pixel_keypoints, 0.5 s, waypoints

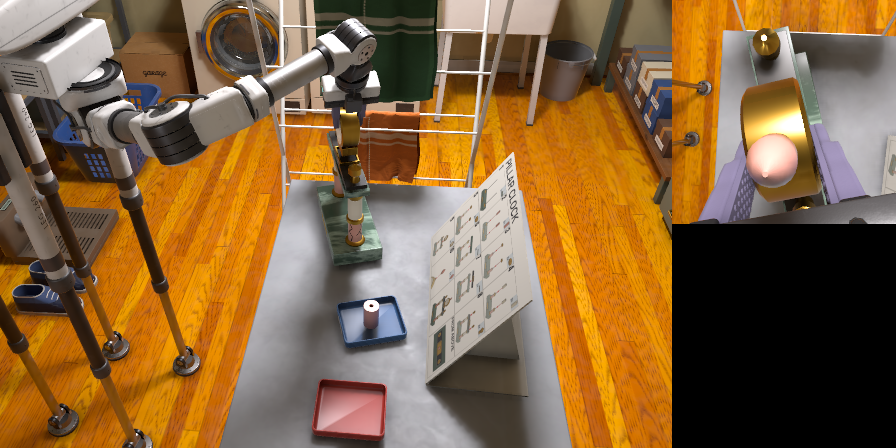R 25 -222 1308, -4 49 87, 99 -13 11, 40. Camera 1005, -2 -75 -66

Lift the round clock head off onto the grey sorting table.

R519279492511339494520337491
